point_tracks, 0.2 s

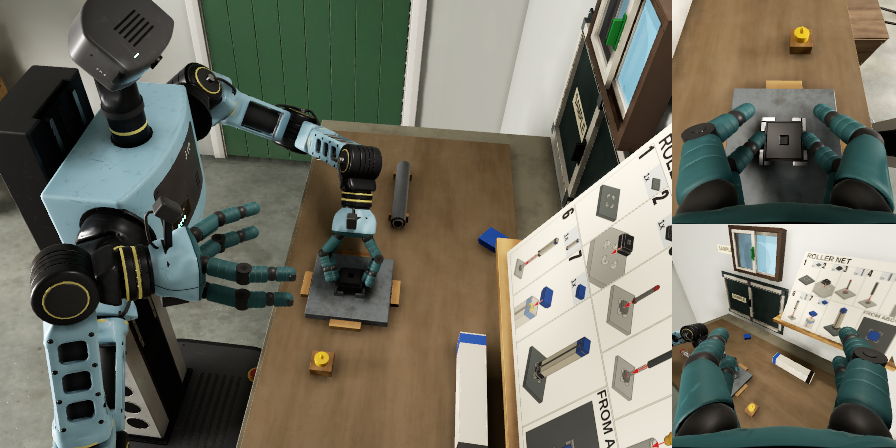R -85 34 737, 91 -13 39, 39 56 -73, 112, tips 19 -66 131, 19 66 131, -19 66 131, -19 -66 131. L 27 102 1196, -8 99 7, -99 -9 11, 60, tips 19 38 131, 19 -38 131, -19 -28 132, -19 28 132. Base. Camera 993, -1 -70 -71
0: (161.0, 267.4, 0.691)
1: (248.0, 220.2, 0.785)
2: (282.0, 286.5, 0.689)
3: (0.019, -0.066, 0.131)
4: (0.019, 0.066, 0.131)
5: (-0.019, 0.066, 0.131)
6: (-0.019, -0.066, 0.131)
10: (354.4, 213.8, 1.187)
11: (328.7, 273.5, 1.200)
12: (369.8, 277.6, 1.192)
13: (0.019, 0.038, 0.131)
14: (0.019, -0.038, 0.131)
15: (-0.019, -0.028, 0.132)
16: (-0.019, 0.028, 0.132)
base: (0.000, 0.000, 0.000)

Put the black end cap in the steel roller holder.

0: (160.9, 267.3, 0.691)
1: (248.0, 220.2, 0.785)
2: (282.0, 286.4, 0.689)
10: (354.4, 215.5, 1.191)
11: (328.7, 275.1, 1.204)
12: (369.9, 279.1, 1.195)
15: (-0.019, -0.010, 0.128)
16: (-0.019, 0.011, 0.128)
